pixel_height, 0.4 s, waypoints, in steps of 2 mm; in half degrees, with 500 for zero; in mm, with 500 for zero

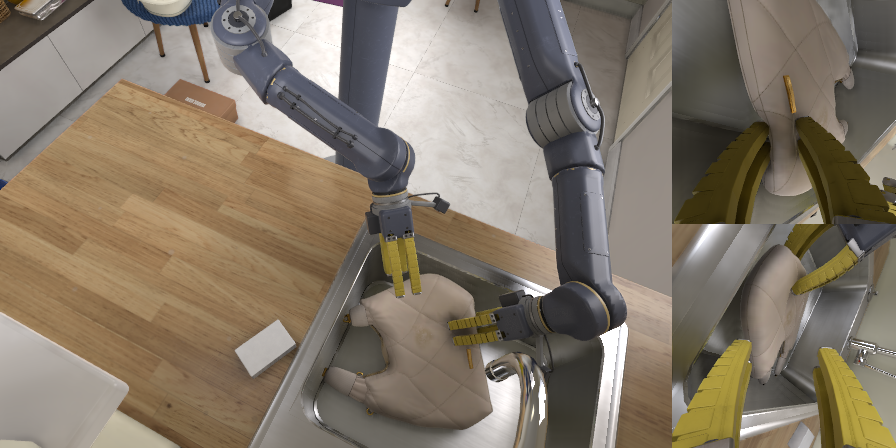R 150 728 295, 20 72 -67, 5 -69 -72, 79. L 277 804 225, -58 81 7, -77 -51 -38, 29. Camera 1656, 3 87 50, 100 -3 0

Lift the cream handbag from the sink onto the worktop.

R400285458502501500507 L462329427500500500492
